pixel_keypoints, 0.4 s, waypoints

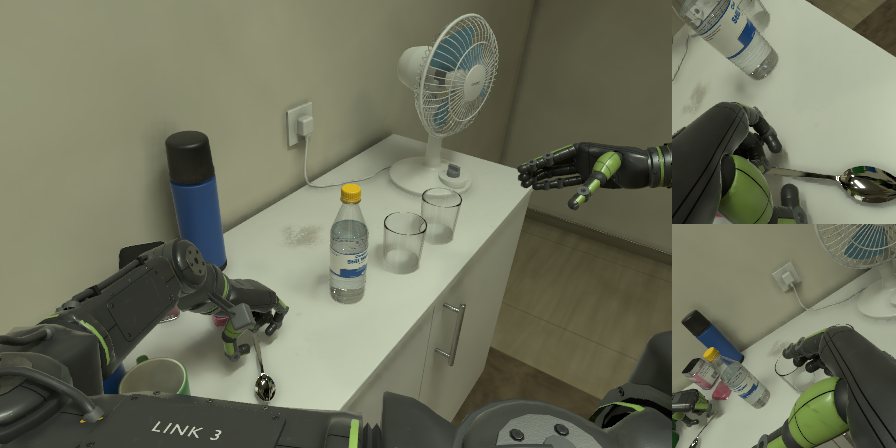R 322 -59 742, -87 48 -9, -36 -51 78, 93, tips 15 -7 125, 21 101 126, 4 100 125, -13 101 122, -28 99 105. L -120 184 749, -1 84 54, -64 40 -65, 20, tips 17 -23 106, 17 -71 108, 7 -44 74, -10 -40 66, -21 -39 59. Camera 585, 2 -84 -55

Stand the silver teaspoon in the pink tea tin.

R776385500738466502687418498t500500500i500500500m500500500r500500500l500501499 L416603533411702529432678531t500501501i500500500m500500499r500500500l500500500
